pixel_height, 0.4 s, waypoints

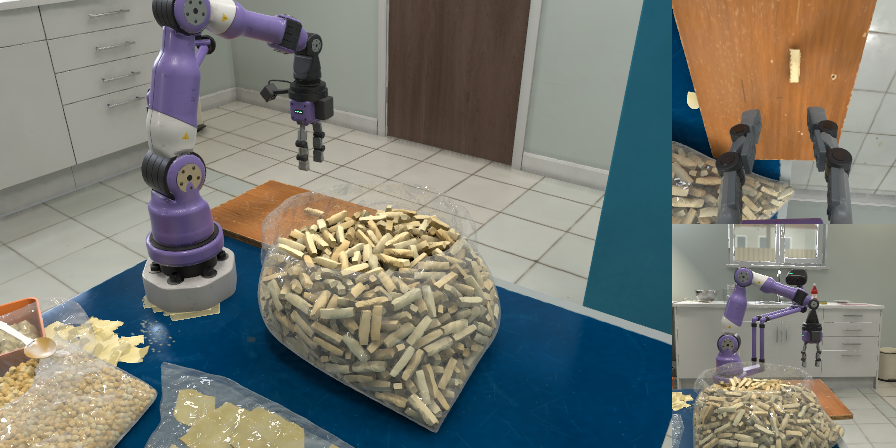R -57 420 1054, 0 100 -1, 51 1 86, 36. Camera 559, -1 47 88, 100 3 0

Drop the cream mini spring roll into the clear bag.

R312188069501504500500
